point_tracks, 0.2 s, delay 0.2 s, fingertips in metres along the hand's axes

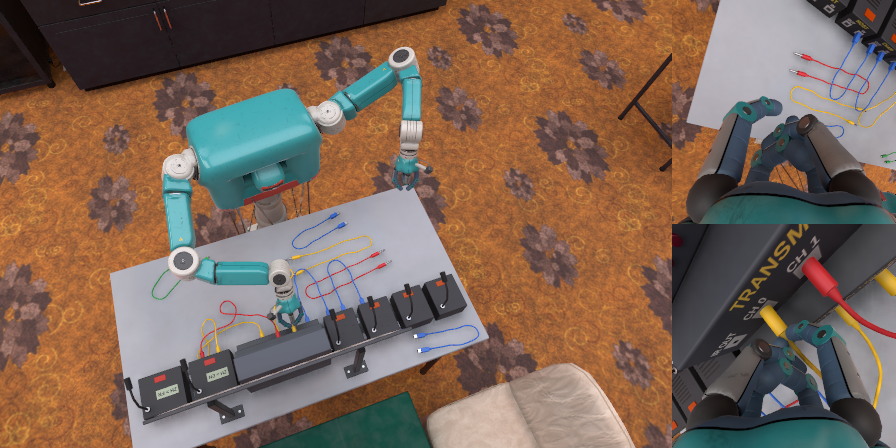R -144 338 1566, 16 86 49, -27 -44 86, 0, tips 0 18 96, 11 0 122, 0 -16 68, -3 0 118. L 239 -128 1614, 0 79 61, 1 61 -79, 0, tips 0 -18 95, 12 0 123, 0 16 67, -12 0 123. Base. Camera 1659, 1 -47 -88
0: (284.9, 295.3, 1.507)
1: (293.1, 324.7, 1.557)
2: (292.0, 321.0, 1.574)
3 thumb: (0.000, 0.018, 0.096)
4 index: (0.011, 0.000, 0.122)
5 middle: (0.000, -0.016, 0.068)
6 ring: (-0.003, 0.000, 0.118)
10: (407.0, 156.0, 1.541)
11: (403.9, 187.9, 1.606)
12: (403.2, 184.8, 1.622)
13 thumb: (0.000, -0.018, 0.095)
14 index: (0.012, 0.000, 0.123)
15 middle: (0.000, 0.016, 0.067)
16 ring: (-0.012, 0.000, 0.123)
base: (0.000, 0.000, 0.000)

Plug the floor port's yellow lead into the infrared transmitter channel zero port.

0: (284.4, 295.8, 1.507)
1: (292.7, 325.4, 1.556)
2: (291.7, 321.8, 1.573)
3 thumb: (0.000, 0.023, 0.085)
4 index: (0.013, 0.000, 0.124)
5 middle: (0.000, -0.016, 0.075)
6 ring: (-0.013, 0.000, 0.122)
10: (407.2, 156.6, 1.540)
11: (404.2, 188.4, 1.606)
12: (403.4, 185.3, 1.622)
13 thumb: (0.000, -0.024, 0.084)
15 middle: (0.000, 0.016, 0.075)
